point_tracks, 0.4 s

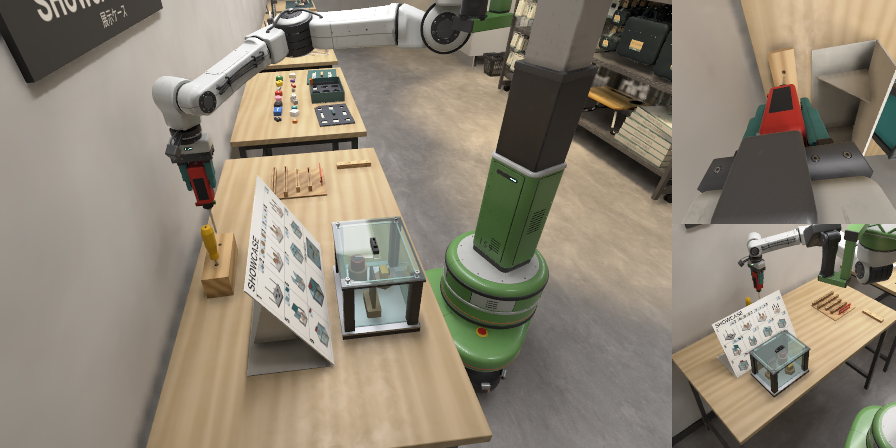R -343 -104 980, 4 79 61, 99 -12 9, 46. Base. Camera 768, -4 -80 -60
0: (187.5, 138.3, 0.907)
1: (187.1, 183.4, 0.977)
2: (213.7, 180.5, 0.983)
base: (0.000, 0.000, 0.000)

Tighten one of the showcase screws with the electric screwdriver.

0: (187.4, 138.1, 0.906)
1: (188.9, 183.0, 0.977)
2: (211.5, 180.7, 0.982)
base: (-0.026, -0.012, 0.000)
